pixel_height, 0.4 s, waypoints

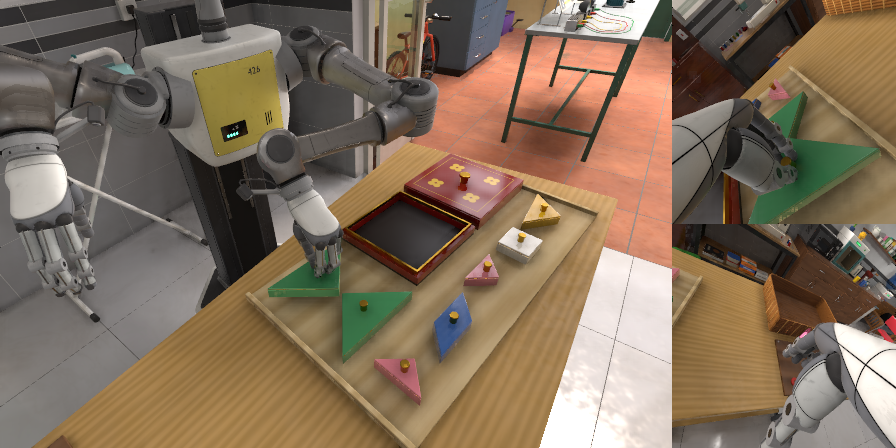R -387 368 408, 0 100 0, 36 0 -93, 104, tips 9 -10 133, 25 112 135, 6 113 135, -11 113 131. L -61 532 528, 1 100 0, -66 0 75, 5, tips 17 -38 134, 26 -60 136, 7 -59 135, -11 -45 65. Camera 609, -3 63 78, 100 5 0

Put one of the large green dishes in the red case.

R086252242500500500500i500500500m500500500 L338240111500530501495t500492498i499505499m500503498r500499498
